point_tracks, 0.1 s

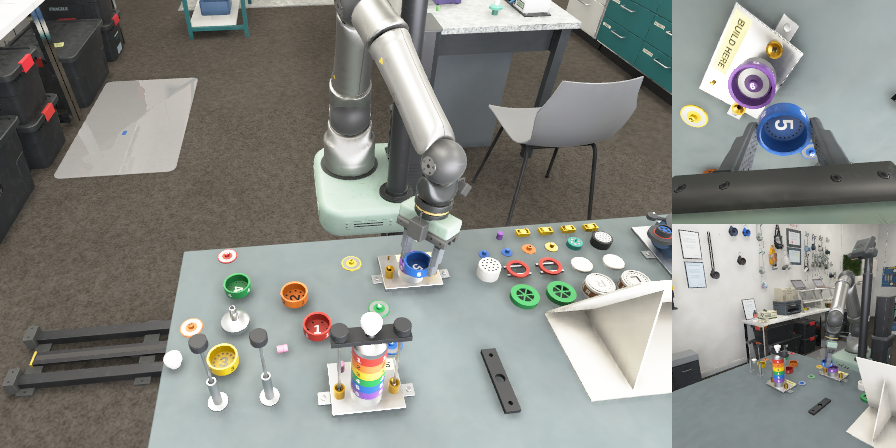R 165 74 949, -9 81 58, 71 46 -53, 55. Camera 789, 0 -75 -66
0: (430.2, 210.4, 0.880)
1: (402.9, 251.0, 0.969)
2: (433.2, 269.7, 0.929)

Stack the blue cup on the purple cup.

0: (427.2, 197.9, 0.908)
1: (402.7, 239.3, 0.995)
2: (428.1, 254.7, 0.961)
